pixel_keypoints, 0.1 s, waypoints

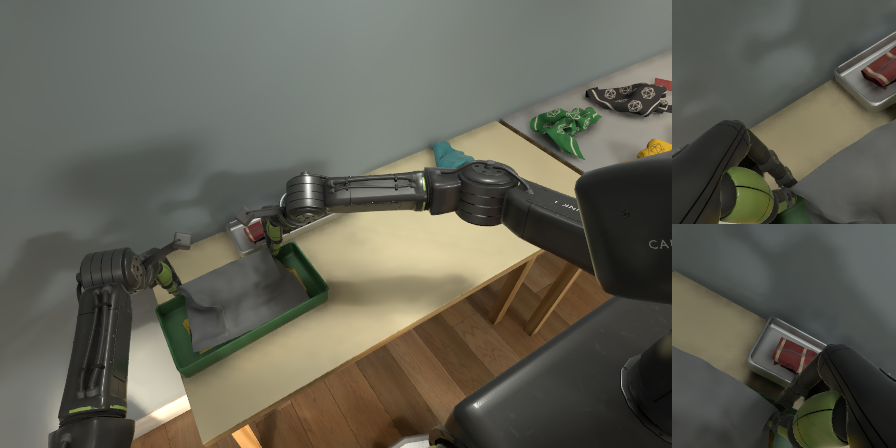R -134 51 852, -11 78 61, -47 -58 66, 0, tips 16 40 125, 17 52 126, 6 45 63, -10 43 56, -22 41 51. L -315 125 788, 22 64 74, 46 59 -66, 0, tips 11 -42 125, 19 -50 125, 6 -45 62, -10 -43 56, -22 -42 51. Base. Camera 1515, -2 -68 -74

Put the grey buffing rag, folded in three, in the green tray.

R437469505439541504435530508t501513496i502488495m500500500r500500500l501499500 L307541507342599507340589507t505486495i500515494m500500501r500500499l500500501 B500499500
